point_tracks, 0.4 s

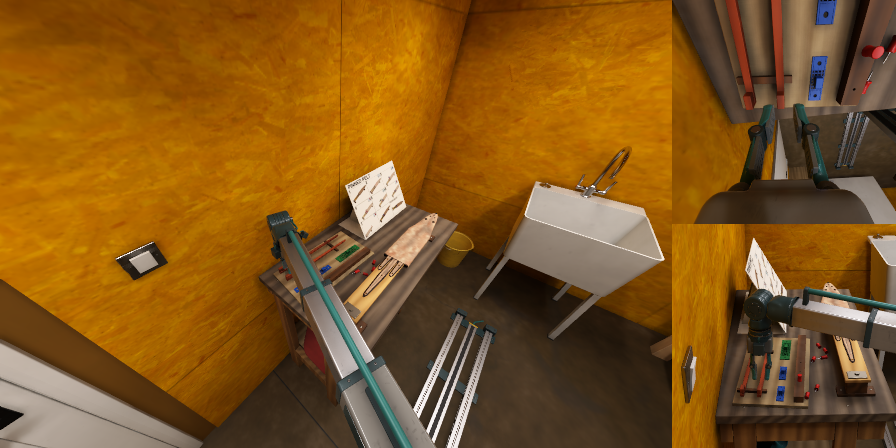R -191 173 897, 0 78 62, 70 44 -56, 24. Base. Camera 788, 0 -79 -62
0: (283.0, 244.6, 0.822)
1: (284.2, 263.2, 0.910)
2: (290.6, 269.3, 0.885)
base: (0.000, 0.000, 0.000)

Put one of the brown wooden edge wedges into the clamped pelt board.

0: (282.2, 245.2, 0.825)
1: (283.4, 263.7, 0.912)
2: (289.8, 269.9, 0.887)
